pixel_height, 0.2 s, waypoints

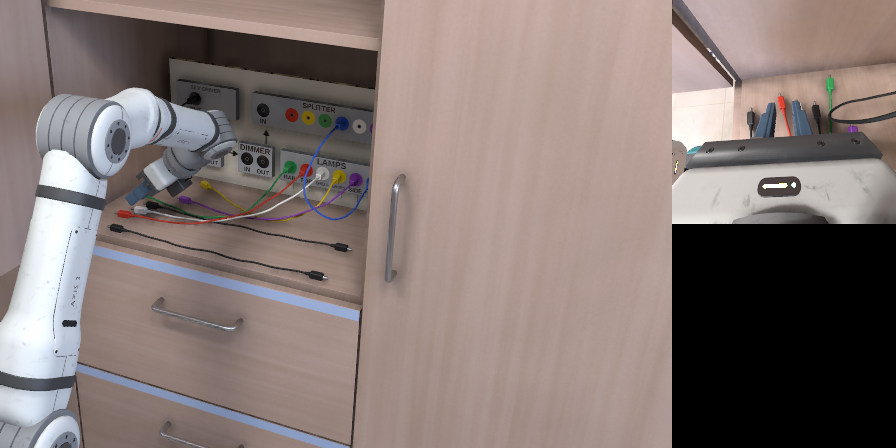R -345 604 1357, -68 67 29, 39 -1 92, 23. Base. Camera 655, 2 43 90, 100 -5 0

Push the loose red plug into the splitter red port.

R134196047499496501500 B500500500
